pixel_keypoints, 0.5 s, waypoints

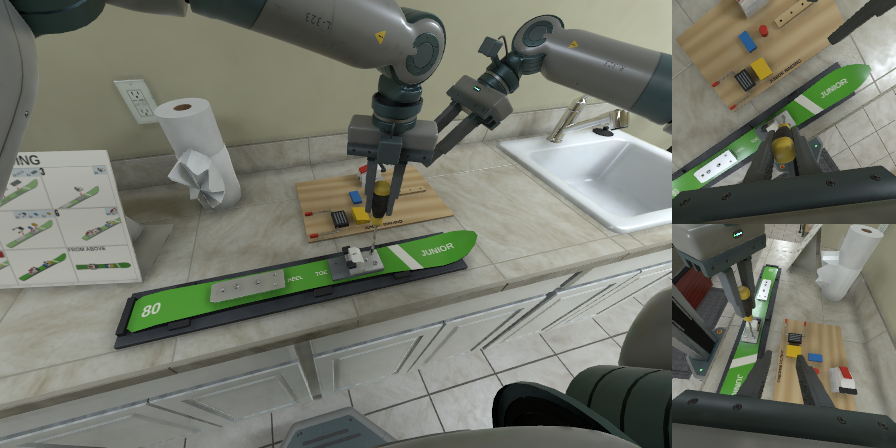R 193 -158 562, -64 63 44, -23 -70 67, 44. L 85 -35 488, 0 69 72, 98 15 -14, 29. Base. Head -14 46. Camera 525, 0 -69 -72

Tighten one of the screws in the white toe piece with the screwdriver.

R630329500 L551396514544473528540480492 B500500500 E500499
